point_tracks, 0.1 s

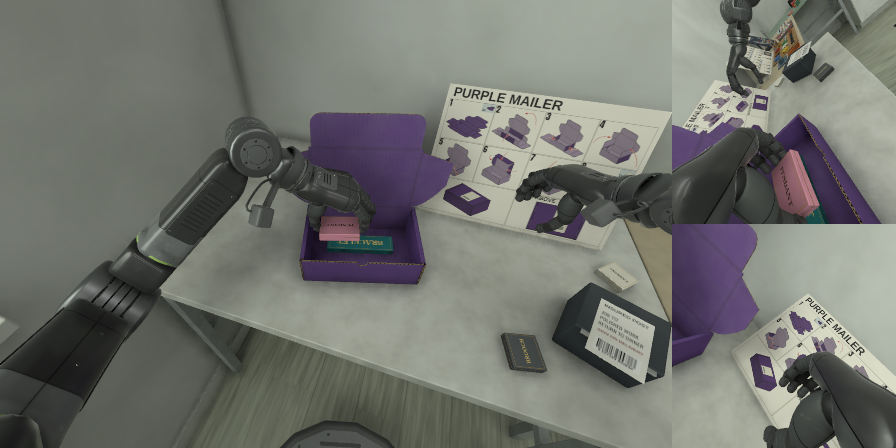R 364 -25 535, -5 45 89, -20 -88 44, 51, tips 15 14 124, 21 80 126, 4 80 126, -13 80 122, -27 83 109. L 11 3 545, 12 53 84, -99 5 11, 69, tips 13 -1 124, 21 -85 125, 4 -85 125, -12 -79 122, -28 -82 109. Base. Head 3 44. Camera 544, -1 -67 -74
0: (585.7, 169.5, 0.428)
1: (542.1, 226.7, 0.519)
2: (523.0, 193.7, 0.550)
3: (0.015, 0.014, 0.124)
4: (0.021, 0.080, 0.126)
5: (0.004, 0.080, 0.126)
6: (-0.013, 0.080, 0.122)
7: (-0.027, 0.083, 0.109)
10: (332.9, 183.9, 0.445)
11: (317.3, 226.0, 0.550)
12: (364.5, 223.7, 0.541)
13: (0.013, -0.001, 0.124)
14: (0.021, -0.085, 0.125)
15: (0.004, -0.085, 0.125)
16: (-0.012, -0.079, 0.122)
17: (-0.028, -0.082, 0.109)
base: (0.000, 0.000, 0.000)
head: (0.052, 0.768)

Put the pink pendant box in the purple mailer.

0: (585.5, 169.6, 0.428)
1: (542.1, 226.8, 0.519)
2: (522.9, 193.6, 0.550)
3: (0.015, 0.013, 0.125)
6: (-0.013, 0.081, 0.122)
10: (333.0, 186.3, 0.448)
11: (321.2, 227.5, 0.553)
12: (360.3, 225.5, 0.545)
13: (0.013, -0.021, 0.124)
14: (0.020, -0.073, 0.125)
15: (0.004, -0.078, 0.124)
